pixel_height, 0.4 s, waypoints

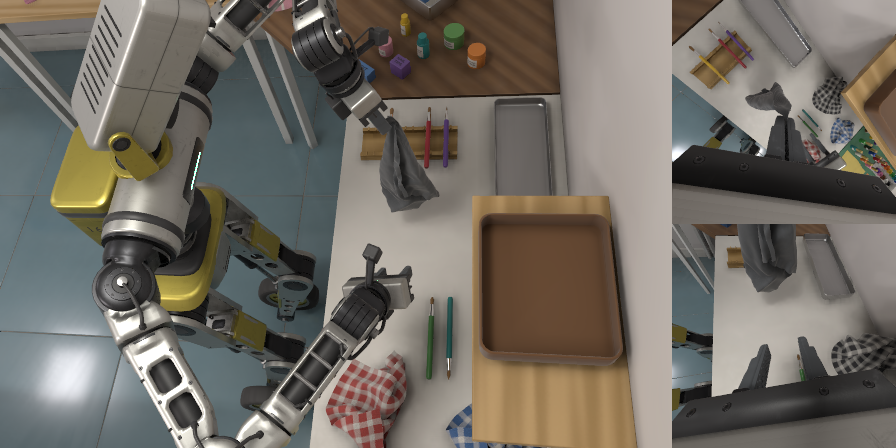R -73 1044 433, 27 72 64, 96 -26 -11, 39. L -69 836 622, 34 94 -4, 45 -20 -87, 2. Base. Camera 1222, -15 88 46, 98 17 0

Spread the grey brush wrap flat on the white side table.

R394273179500500500500 L381124387500500500503
